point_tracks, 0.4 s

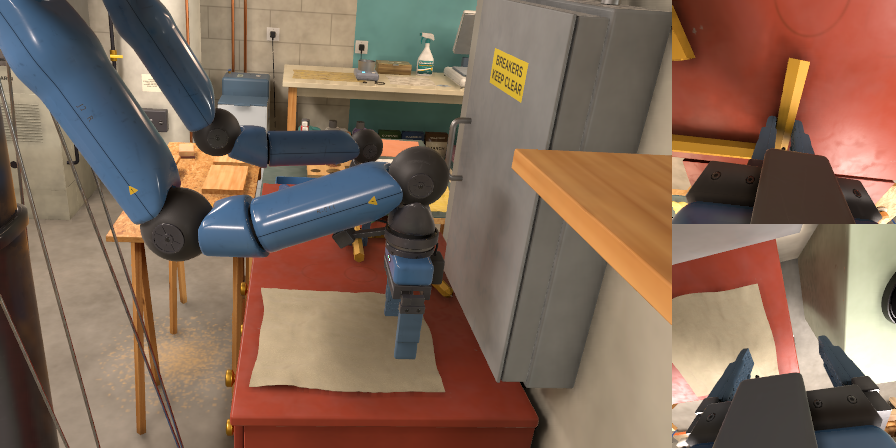R 89 145 847, -6 91 40, 5 40 -91, 94. L 49 35 1414, -7 91 40, -100 -5 -5, 24. Base. Camera 1530, 6 -91 -40
0: (408.3, 249.5, 0.799)
1: (393.2, 305.2, 0.899)
2: (405.1, 351.0, 0.795)
10: (360.7, 189.8, 1.365)
11: (346.9, 237.5, 1.413)
12: (365.5, 238.5, 1.415)
base: (0.000, 0.000, 0.000)

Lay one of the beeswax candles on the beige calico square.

0: (408.3, 249.4, 0.799)
1: (393.1, 305.1, 0.899)
2: (405.0, 350.9, 0.795)
10: (359.4, 180.0, 1.340)
11: (346.4, 228.9, 1.387)
12: (363.6, 229.8, 1.389)
